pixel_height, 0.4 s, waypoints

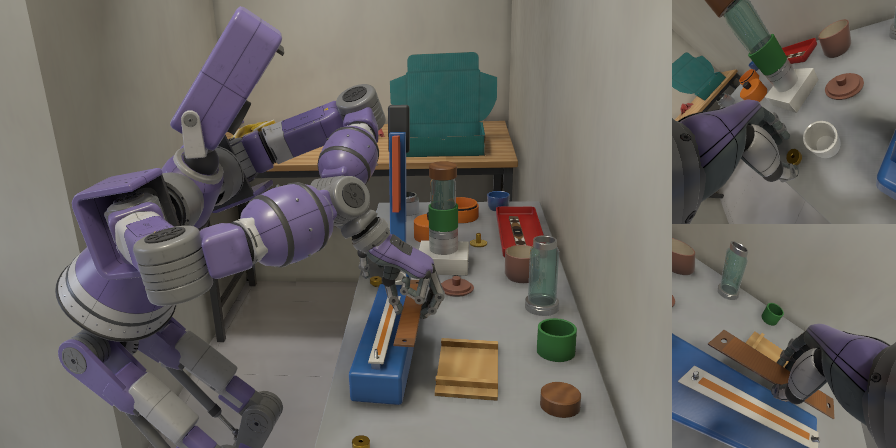R 93 567 1040, 1 100 0, 98 -1 -22, 27, tips 15 25 124, 24 67 125, 6 68 125, -10 42 56. L 45 638 1359, 0 100 0, -67 0 -74, 42, tips 15 -18 125, 24 -75 125, 7 -75 125, -10 -41 66. Base. Camera 682, -2 37 93, 100 6 0

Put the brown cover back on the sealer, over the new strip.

R396306114501500501486t501513497i499493498m500493498r500500500 L374266044t500500500i500500500r500500500 B500500500
